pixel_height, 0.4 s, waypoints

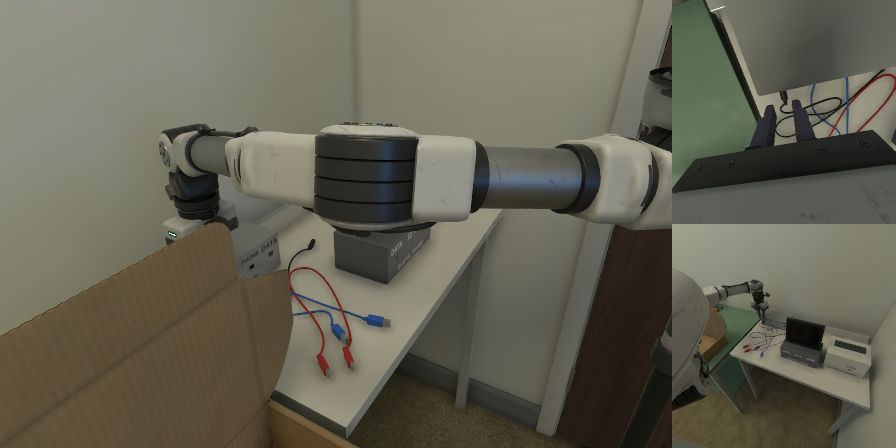R -230 420 630, -1 100 -1, 55 1 84, 24. Base. Camera 520, -2 46 89, 100 4 0

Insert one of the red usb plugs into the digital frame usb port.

R232269110503554494500 B500500500
